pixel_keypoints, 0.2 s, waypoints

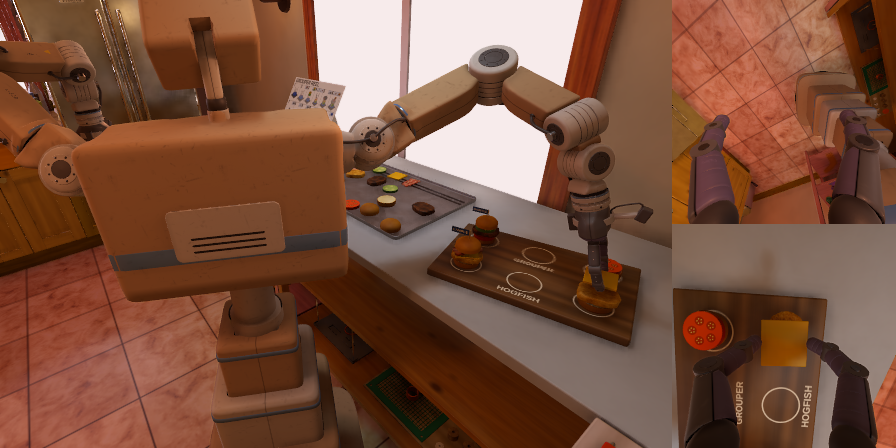R 522 101 750, 32 91 28, -59 42 -69, 52, tips 0 -34 146, 0 34 146. L -612 -127 1037, 5 87 48, 99 -11 9, 126, tips 0 75 146, 0 -74 147. Base. Camera 572, -5 -87 -49

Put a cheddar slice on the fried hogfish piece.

R755499501765571494761593508t500504499i500494499 L260364500 B500500500
